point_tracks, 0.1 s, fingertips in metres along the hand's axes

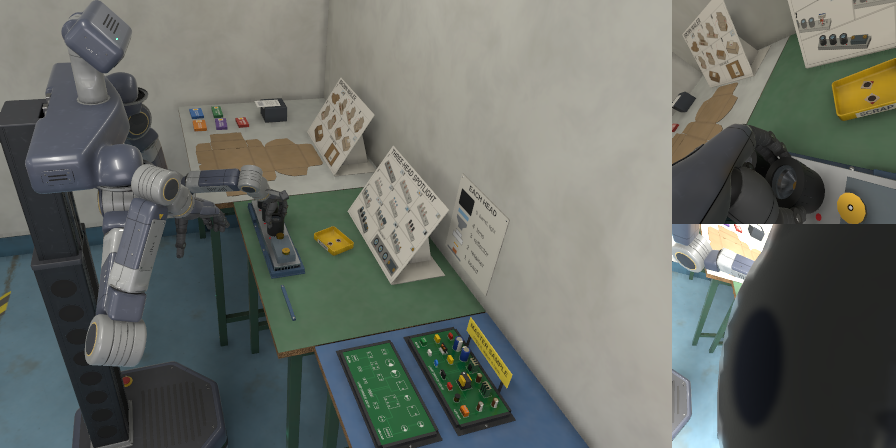R -316 33 1203, -6 81 58, 42 -51 76, 96, tips 15 -12 123, 21 106 124, 4 106 125, -13 107 122, -28 104 102. L -201 -15 1767, -7 81 58, -46 49 -74, 49, tips 15 -14 124, 23 -79 125, 6 -78 125, -10 -40 63, -21 -39 57. Base. Camera 1106, 7 -82 -57
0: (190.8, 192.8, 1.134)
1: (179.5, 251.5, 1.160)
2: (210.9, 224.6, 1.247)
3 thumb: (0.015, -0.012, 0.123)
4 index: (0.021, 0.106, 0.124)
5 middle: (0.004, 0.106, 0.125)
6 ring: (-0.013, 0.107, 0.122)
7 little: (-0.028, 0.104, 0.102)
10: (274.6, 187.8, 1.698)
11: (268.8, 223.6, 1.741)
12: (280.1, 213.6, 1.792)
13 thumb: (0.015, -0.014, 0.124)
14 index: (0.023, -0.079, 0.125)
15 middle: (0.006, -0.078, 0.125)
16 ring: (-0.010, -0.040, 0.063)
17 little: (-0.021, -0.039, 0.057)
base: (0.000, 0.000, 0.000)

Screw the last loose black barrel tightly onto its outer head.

0: (190.9, 192.7, 1.134)
1: (179.5, 251.4, 1.160)
2: (211.0, 224.5, 1.248)
10: (274.9, 188.1, 1.699)
11: (267.9, 221.5, 1.752)
12: (281.2, 216.2, 1.783)
13 thumb: (0.017, -0.038, 0.120)
14 index: (0.022, -0.067, 0.124)
15 middle: (0.006, -0.067, 0.123)
16 ring: (-0.010, -0.040, 0.060)
17 little: (-0.020, -0.039, 0.056)
